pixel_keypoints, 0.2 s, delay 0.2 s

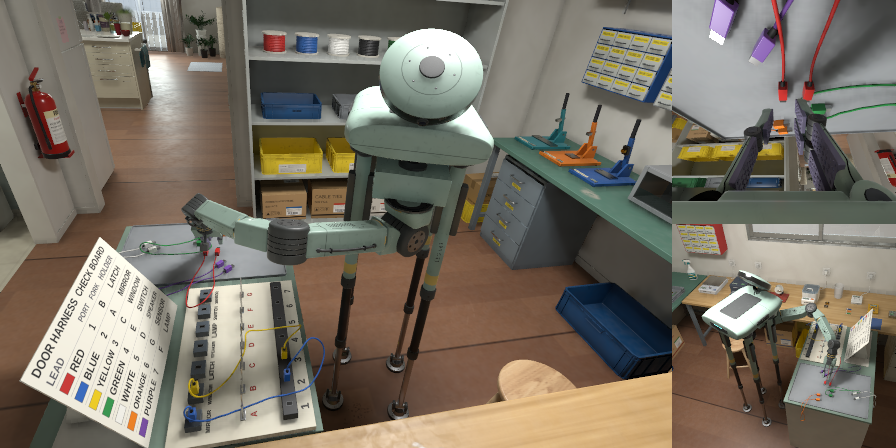R -419 56 1320, -10 40 91, -99 -2 -10, 27. Base. Camera 861, 7 -84 -54

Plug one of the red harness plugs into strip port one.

R372509510386530509372529508 B500500500
